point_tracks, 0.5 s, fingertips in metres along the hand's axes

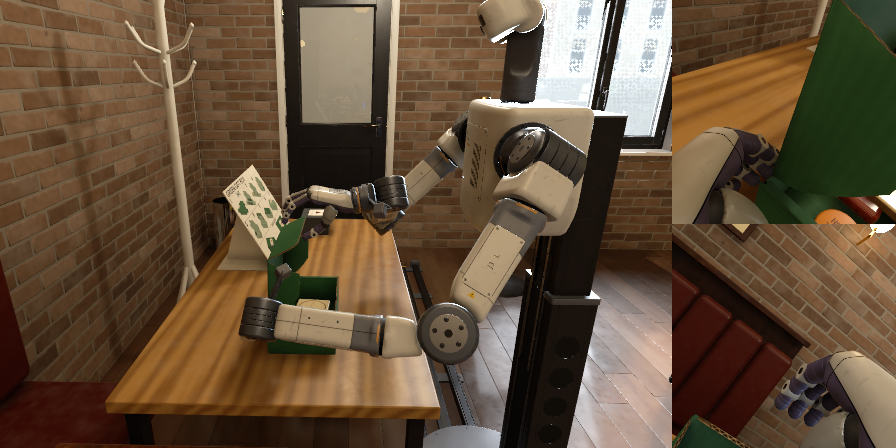R -87 6 988, -68 69 26, -73 -65 -21, 45, tips 15 17 124, 21 77 125, 4 77 126, -12 77 121, -27 80 109. L -128 235 996, 44 47 76, 82 12 -55, 81, tips 15 1 124, 21 -93 125, 4 -95 125, -13 -96 122, -27 -93 108. Base. Camera 1413, 0 -95 -33
0: (332.4, 187.8, 0.957)
1: (306.9, 234.9, 0.995)
2: (285.3, 216.3, 0.981)
3 thumb: (0.015, 0.017, 0.124)
4 index: (0.021, 0.077, 0.125)
5 middle: (0.004, 0.077, 0.126)
6 ring: (-0.012, 0.077, 0.121)
7 little: (-0.027, 0.080, 0.109)
10: (246.9, 310.1, 0.904)
11: (295.8, 332.6, 0.968)
12: (262.3, 321.4, 1.024)
13 thumb: (0.015, 0.001, 0.124)
14 index: (0.021, -0.093, 0.125)
15 middle: (0.004, -0.095, 0.125)
16 ring: (-0.013, -0.096, 0.122)
17 little: (-0.027, -0.093, 0.108)
base: (0.000, 0.000, 0.000)

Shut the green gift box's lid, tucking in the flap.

0: (299.6, 170.3, 0.932)
1: (295.1, 226.2, 0.974)
2: (261.2, 211.5, 0.964)
3 thumb: (0.015, 0.009, 0.124)
4 index: (0.021, 0.085, 0.125)
5 middle: (0.004, 0.085, 0.125)
6 ring: (-0.013, 0.086, 0.121)
7 little: (-0.027, 0.087, 0.109)
10: (246.9, 310.2, 0.904)
11: (295.9, 332.7, 0.968)
12: (262.2, 321.4, 1.024)
14 index: (0.021, -0.095, 0.125)
17 little: (-0.028, -0.096, 0.106)
